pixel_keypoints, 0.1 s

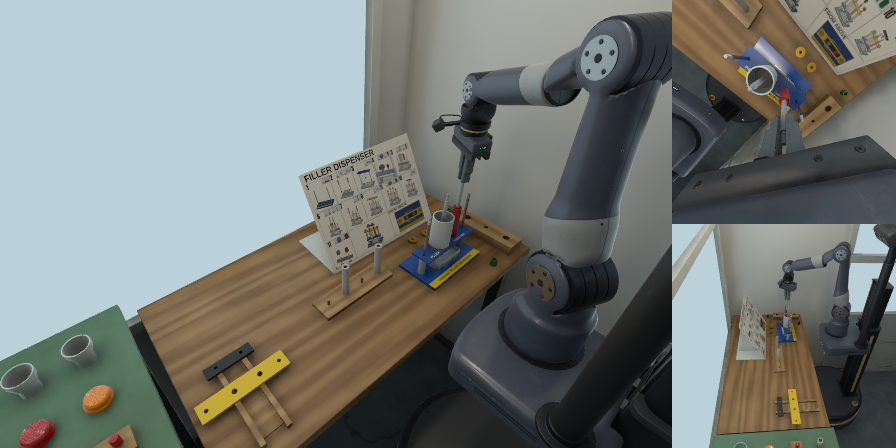R 332 -124 955, 3 79 61, -16 -60 78, 9. Base. Camera 778, -3 -79 -62

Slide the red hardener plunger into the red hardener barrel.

R633380522625445524623440517 B500500500
